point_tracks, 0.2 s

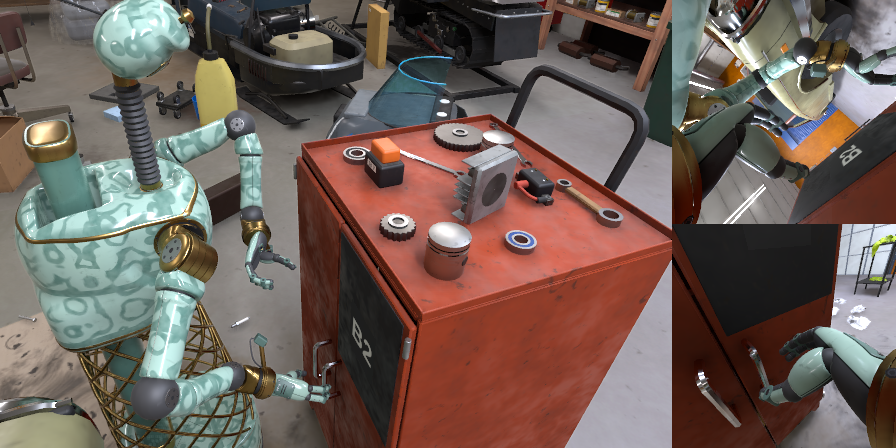R -48 352 1073, 46 13 88, 80 37 -47, 53, tips 13 6 105, 18 72 106, 3 72 105. L -117 107 1004, 80 39 -45, 60 -47 65, 56, tips 13 -5 105, 18 -74 106, 4 -73 105. Camera 1502, 2 -81 -59
0: (283.8, 390.1, 0.967)
1: (300.8, 372.0, 1.090)
2: (326.4, 389.1, 1.056)
3: (0.013, 0.006, 0.105)
4: (0.018, 0.072, 0.106)
5: (0.003, 0.072, 0.105)
10: (238.2, 250.1, 1.059)
11: (290.9, 264.4, 1.029)
12: (266.5, 284.1, 0.980)
13: (0.013, -0.005, 0.105)
14: (0.018, -0.074, 0.106)
15: (0.004, -0.073, 0.105)

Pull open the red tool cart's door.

0: (287.1, 388.8, 0.979)
1: (304.9, 372.0, 1.100)
2: (327.7, 387.1, 1.069)
3: (0.013, 0.010, 0.105)
4: (0.018, 0.070, 0.106)
5: (0.004, 0.067, 0.105)
10: (238.2, 250.2, 1.059)
11: (291.0, 264.4, 1.029)
12: (266.4, 284.2, 0.980)
